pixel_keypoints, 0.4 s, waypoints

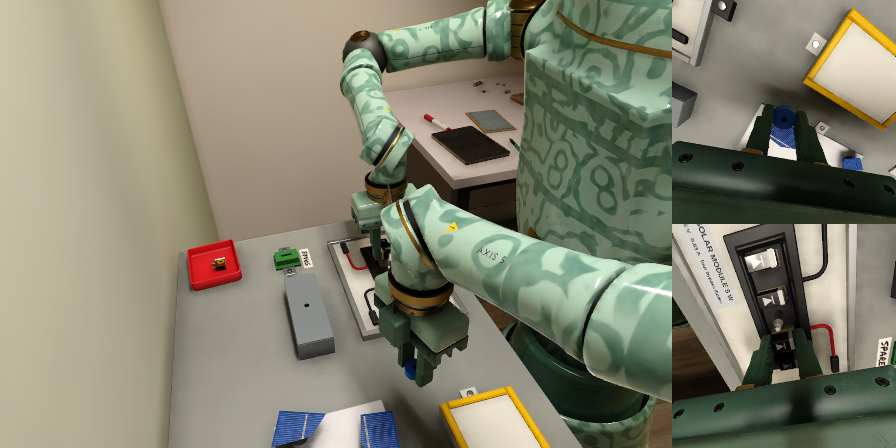R 91 48 844, 6 81 58, -97 18 -16, 24. L 98 177 578, 6 81 58, 52 47 -72, 25. Base. Camera 576, -6 -82 -57

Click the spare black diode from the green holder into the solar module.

R549468514553548510543551515 L581607500586726506567696495 B500500500
